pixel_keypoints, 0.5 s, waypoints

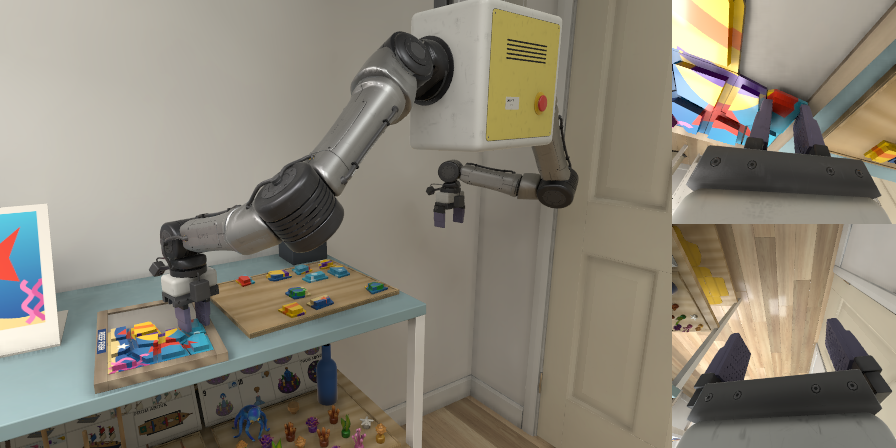R 389 -9 1531, 2 97 23, 77 -16 62, 94. L -287 195 899, 2 97 23, 69 -18 70, 29. Base. Camera 1287, -2 -97 -23

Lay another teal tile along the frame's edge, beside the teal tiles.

R612443500 L353564499369644497349655502 B500500500
